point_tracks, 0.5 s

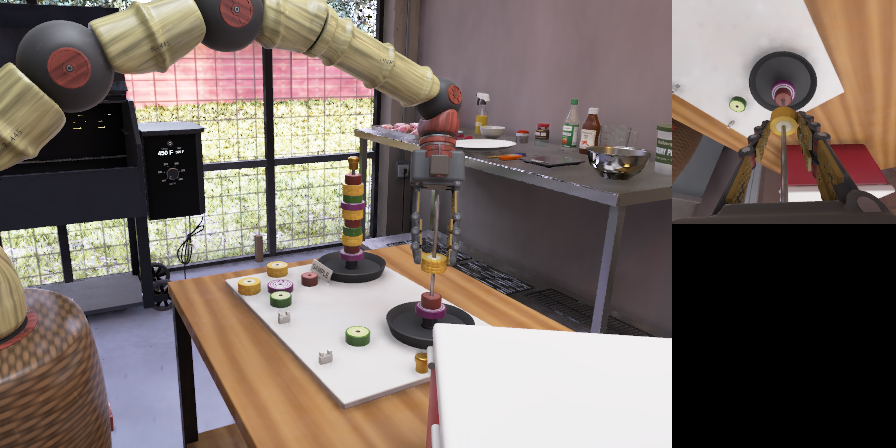R 171 50 978, -6 99 -16, 100 4 -9, 43. Camera 487, 1 -96 -29
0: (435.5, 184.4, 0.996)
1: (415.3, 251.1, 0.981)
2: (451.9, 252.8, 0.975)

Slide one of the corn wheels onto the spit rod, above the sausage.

0: (431.9, 220.8, 1.014)
1: (413.3, 286.9, 0.999)
2: (445.9, 288.8, 0.995)
